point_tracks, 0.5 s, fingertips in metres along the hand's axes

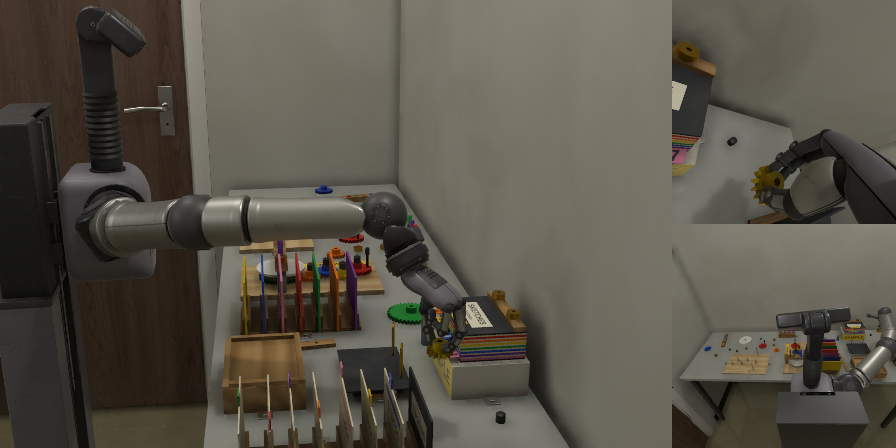R 154 170 1180, 1 95 31, 79 18 -59, 15, tips 13 23 105, 20 50 105, 5 51 105, -9 35 49. Base. Camera 655, -1 -95 -30
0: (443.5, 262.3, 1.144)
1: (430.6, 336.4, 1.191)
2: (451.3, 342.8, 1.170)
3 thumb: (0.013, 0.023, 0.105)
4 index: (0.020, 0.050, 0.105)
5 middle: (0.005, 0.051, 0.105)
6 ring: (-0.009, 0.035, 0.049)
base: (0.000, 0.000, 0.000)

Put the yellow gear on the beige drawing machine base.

0: (443.8, 262.4, 1.143)
1: (435.3, 337.9, 1.186)
2: (447.2, 341.5, 1.174)
3 thumb: (0.013, 0.030, 0.103)
4 index: (0.020, 0.048, 0.105)
5 middle: (0.005, 0.048, 0.104)
6 ring: (-0.008, 0.034, 0.050)
base: (0.000, 0.011, 0.005)
